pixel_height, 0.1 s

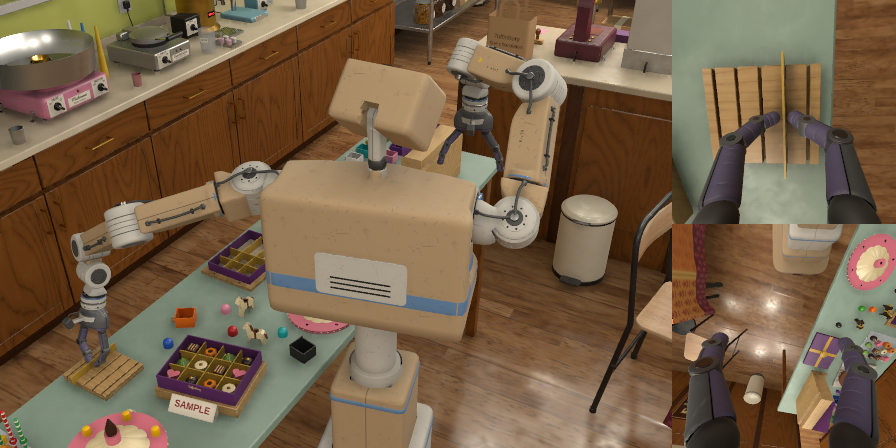R 311 856 1622, 0 100 0, -95 0 30, 126, tips 0 -74 146, 0 74 147. L -646 1264 1378, -11 95 -29, -86 5 51, 8, tips 0 13 146, 0 -12 146. Base. Camera 1298, -1 54 84, 100 3 0

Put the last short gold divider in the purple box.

R469162442500500500500 L093359033500500500492t500496500i500505500 B500500500
